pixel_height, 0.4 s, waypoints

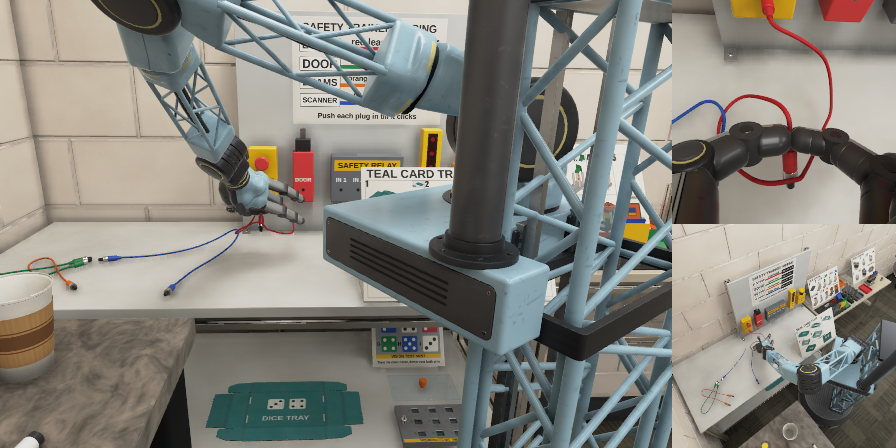R -193 353 1206, 15 65 74, 99 -10 -11, 0, tips 0 -6 158, 30 106 170, 0 14 160, -30 106 170. Camera 474, 0 30 95, 100 -1 0

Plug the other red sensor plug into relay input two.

R260209127527494497501t500510493i500497501m500483490r500497502
